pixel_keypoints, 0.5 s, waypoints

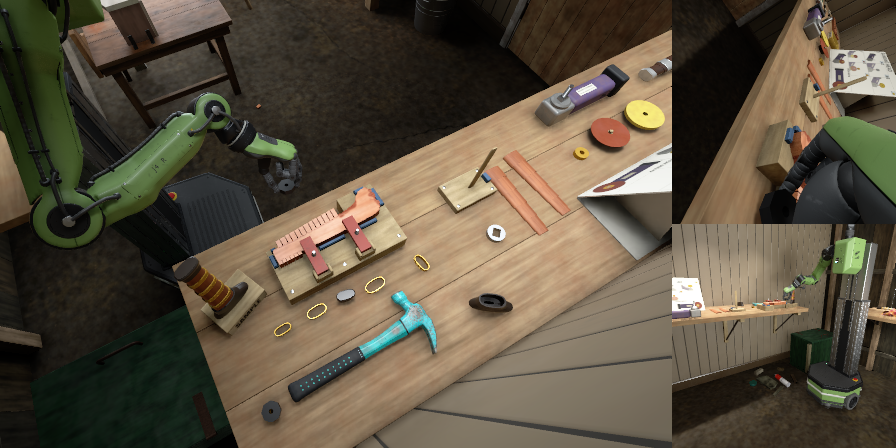R -111 -87 812, 14 79 60, 95 -27 13, 17, tips 15 25 124, 15 69 125, 6 45 63, -10 43 56. Base. Camera 1623, -1 -43 -90

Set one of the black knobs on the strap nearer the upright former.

R489389424483464443493467431t502521494i503479494m500500500r500500500 B500500500
